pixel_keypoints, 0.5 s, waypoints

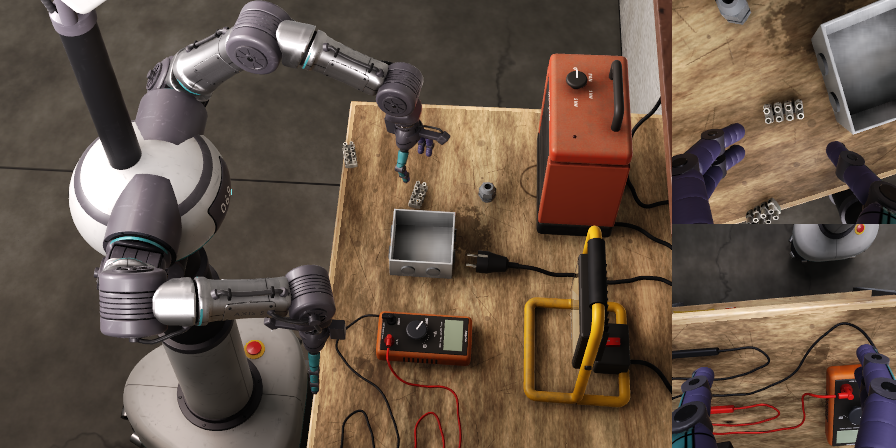R -24 187 1526, 6 55 83, 10 -83 55, 83, tips 0 -50 96, 8 49 97, -8 49 97. L 129 -98 1736, 20 59 78, -52 74 -43, 50, tips 0 32 96, 8 -29 96, -8 -29 96. Camera 1492, -6 -55 -83

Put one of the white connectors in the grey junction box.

R476634500 L572337519562429521596405510t500498500i500501500m500501500
